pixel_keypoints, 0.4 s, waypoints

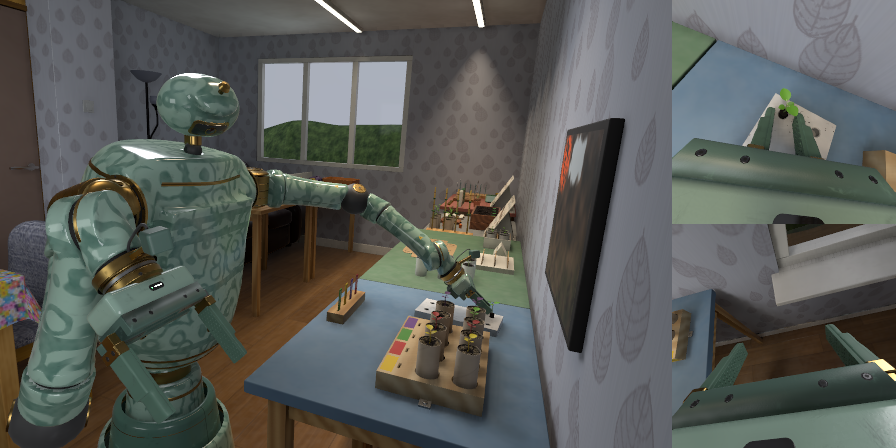R -145 164 453, 63 77 -11, -37 18 -91, 110. L 431 239 1201, 70 71 -1, -20 19 -96, 26. Base. Camera 502, 5 -98 -20

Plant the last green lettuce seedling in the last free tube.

R303594500 L624584499654634499652624499 B500500500
